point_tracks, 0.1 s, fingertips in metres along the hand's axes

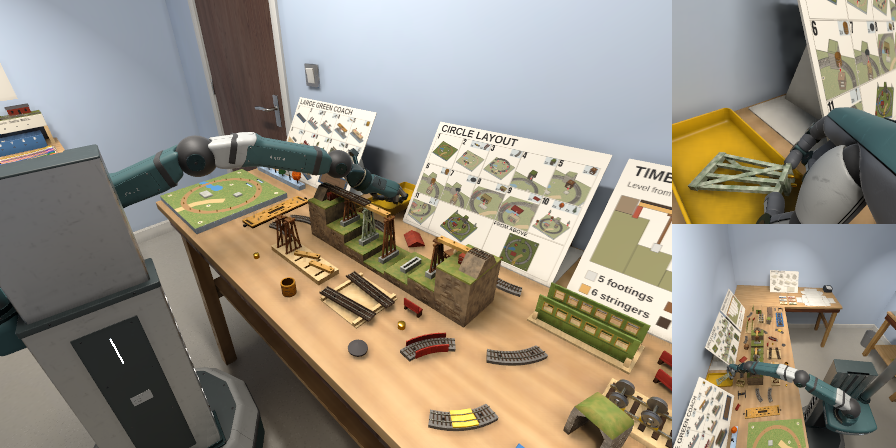R 168 -70 1136, 26 44 86, 93 13 -35, 17, tips 18 24 107, 17 68 107, 6 45 62. Base. Camera 562, -7 -86 -51
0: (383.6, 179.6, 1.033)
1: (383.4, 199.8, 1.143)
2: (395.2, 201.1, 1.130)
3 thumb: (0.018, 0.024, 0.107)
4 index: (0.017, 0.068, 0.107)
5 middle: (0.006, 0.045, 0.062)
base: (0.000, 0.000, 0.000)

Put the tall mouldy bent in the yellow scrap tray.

0: (383.7, 179.7, 1.033)
1: (385.9, 200.1, 1.140)
2: (392.8, 200.9, 1.132)
3 thumb: (0.018, 0.027, 0.106)
4 index: (0.018, 0.063, 0.106)
